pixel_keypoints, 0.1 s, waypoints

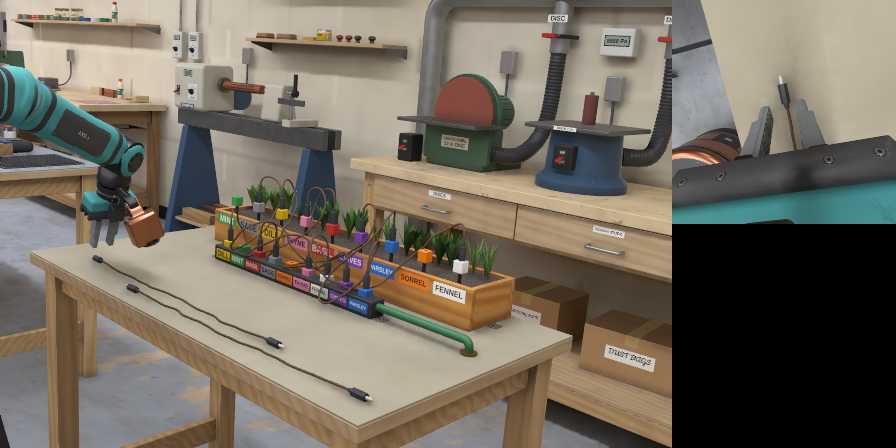R -532 37 1737, -31 84 45, 71 -11 69, 29. Camera 505, 6 -97 -22

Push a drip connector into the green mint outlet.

R274467508255537508275533508
